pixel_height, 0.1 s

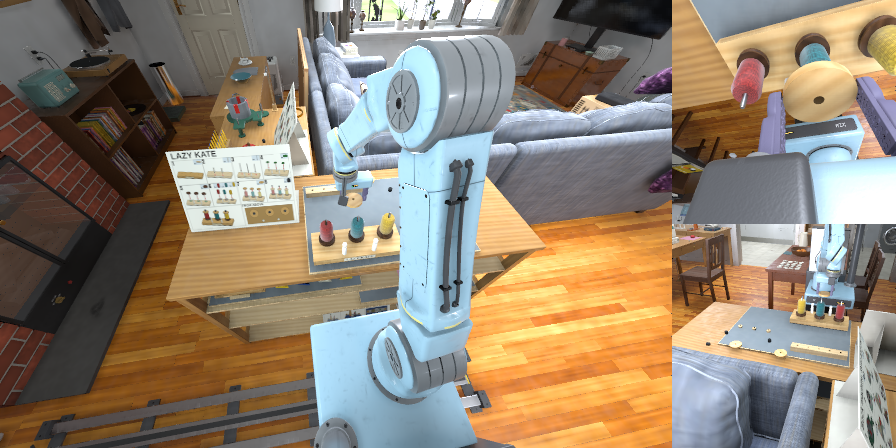R 26 500 492, 1 100 -1, 99 -1 14, 57. Base. Head -10 52. Camera 716, 0 79 62, 100 0 0

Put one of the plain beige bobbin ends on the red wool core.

R328201212500500500491
